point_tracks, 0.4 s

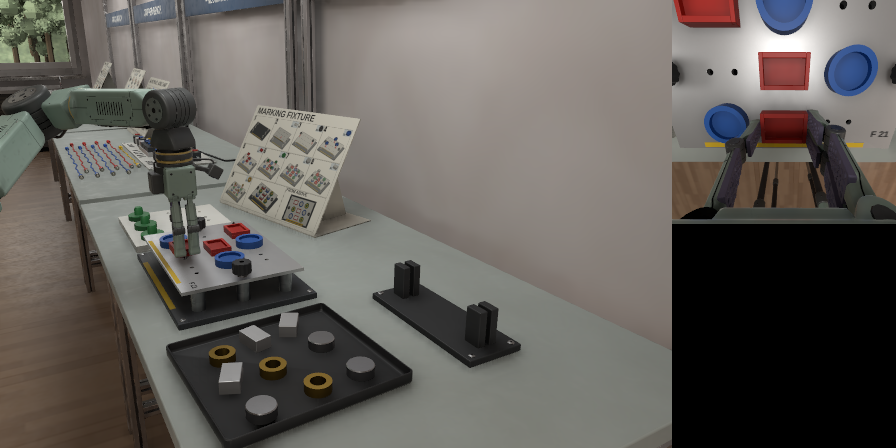R -288 32 1057, 1 95 31, 48 27 -84, 55. Base. Camera 1305, 0 -95 -31
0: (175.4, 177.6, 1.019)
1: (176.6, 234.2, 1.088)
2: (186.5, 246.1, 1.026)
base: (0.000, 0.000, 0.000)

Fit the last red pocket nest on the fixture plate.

0: (175.7, 182.1, 1.022)
1: (177.6, 239.0, 1.086)
2: (186.1, 249.4, 1.033)
